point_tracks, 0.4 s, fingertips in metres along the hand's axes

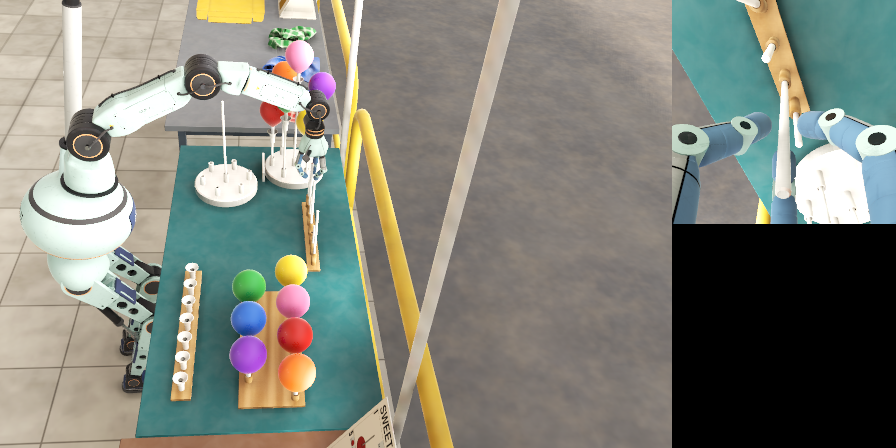R -79 -164 2109, -8 77 63, -72 -48 50, 23, tips 0 -19 146, 17 10 147, -17 10 146. Base. Camera 1435, 8 -76 -65
0: (312.9, 141.5, 2.033)
1: (315.3, 175.7, 2.098)
2: (306.1, 169.9, 2.120)
3 thumb: (0.000, -0.019, 0.146)
4 index: (0.017, 0.010, 0.147)
5 middle: (-0.017, 0.010, 0.146)
base: (0.000, 0.000, 0.000)

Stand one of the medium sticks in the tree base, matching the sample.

0: (312.5, 146.4, 2.046)
1: (313.5, 179.3, 2.114)
2: (307.4, 175.4, 2.128)
3 thumb: (0.000, -0.011, 0.146)
4 index: (0.010, 0.005, 0.147)
5 middle: (-0.012, 0.007, 0.146)
